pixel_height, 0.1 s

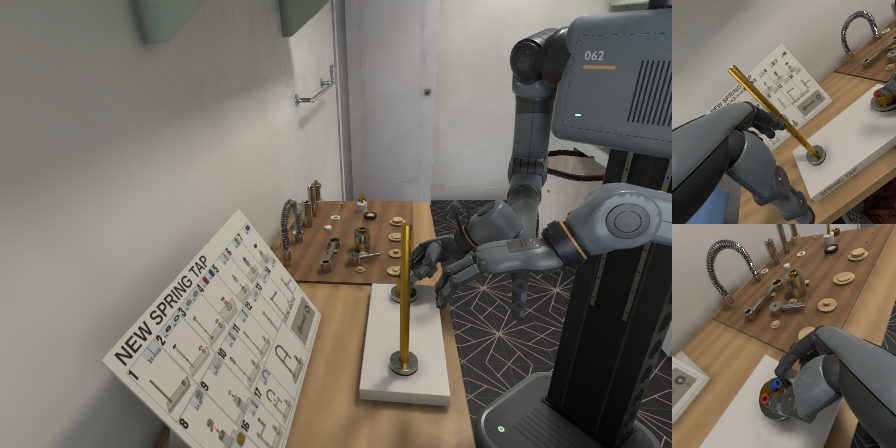R 136 499 766, -70 61 -38, -22 32 92, 12, tips 17 26 124, 25 65 125, 6 44 75, -13 40 67. L 201 385 513, -26 97 6, 94 26 -22, 96, tips 17 13 122, 29 -106 123, 6 -107 125, -18 -107 121. Base. Camera 570, -3 42 91, 100 6 0

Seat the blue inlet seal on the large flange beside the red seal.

R409276071500500500496t500505500i500496500m500500499r500500500 L479300185 B500500500
